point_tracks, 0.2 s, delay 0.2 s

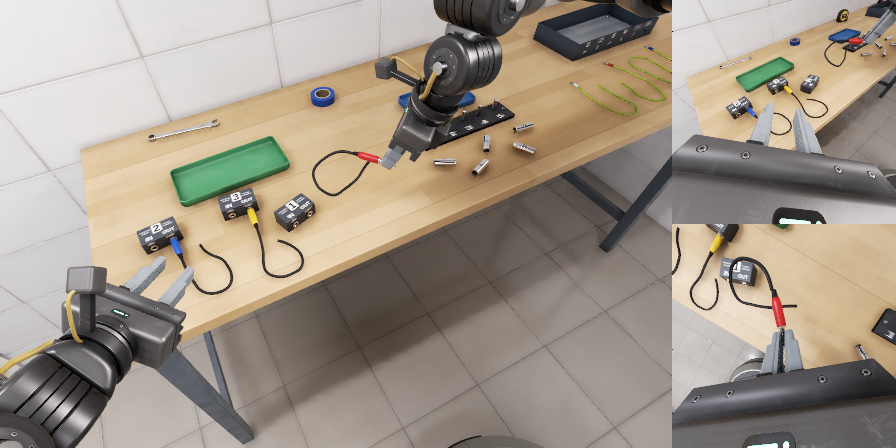R 92 -111 675, -33 44 83, 37 -75 54, 5. L -212 63 510, 16 -46 88, 93 36 2, 28. Camera 590, -5 -63 -78
0: (425.4, 109.8, 0.574)
1: (387.0, 162.7, 0.668)
2: (391.2, 153.1, 0.681)
10: (109.6, 337.6, 0.405)
11: (188.2, 278.3, 0.511)
12: (153.2, 264.8, 0.510)

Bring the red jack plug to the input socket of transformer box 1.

0: (372.2, 112.8, 0.549)
1: (343.9, 173.0, 0.638)
2: (342.6, 163.3, 0.649)
10: (108.9, 337.9, 0.405)
11: (187.6, 278.5, 0.511)
12: (152.6, 265.0, 0.510)
